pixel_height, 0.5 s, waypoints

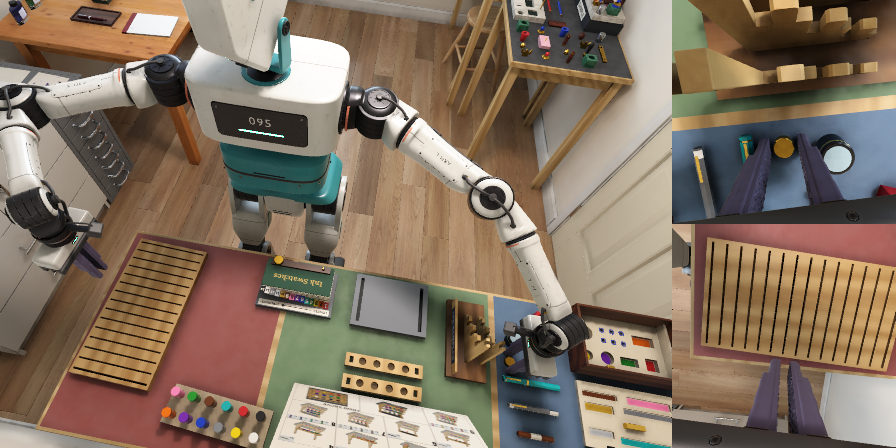R -510 875 397, 0 100 0, -21 0 -98, 10. L 502 1017 233, 0 100 0, 13 0 99, 33. Base. Camera 1032, 5 85 53, 100 -5 0

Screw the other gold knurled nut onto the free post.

R097269156 L510360015500500500467 B500500500
